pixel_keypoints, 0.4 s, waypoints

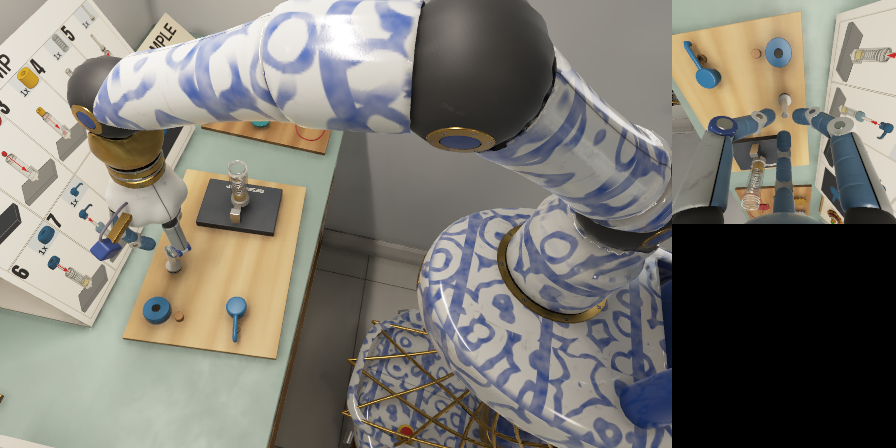R -241 21 625, -12 56 82, -71 -62 32, 24, tips 0 -20 147, 17 10 147, -17 10 146. Base. Camera 653, 12 -56 -82

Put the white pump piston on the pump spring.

R315464558343553548323522549t500499500i500500500m499500500
